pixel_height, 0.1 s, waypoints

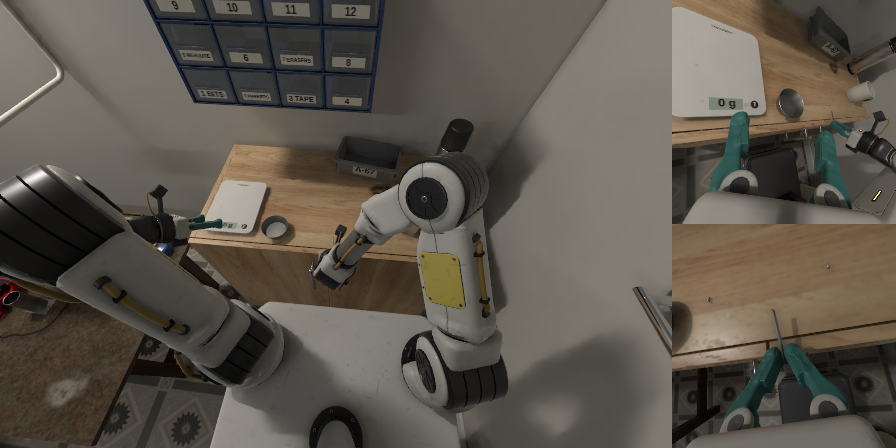R -8 672 338, 1 78 63, 100 0 -2, 2. L -332 537 362, 58 58 57, 82 -39 -43, 72. Camera 694, 0 83 55, 100 0 0

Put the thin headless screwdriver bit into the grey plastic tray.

R339233052501485489498 L207220158500500500500
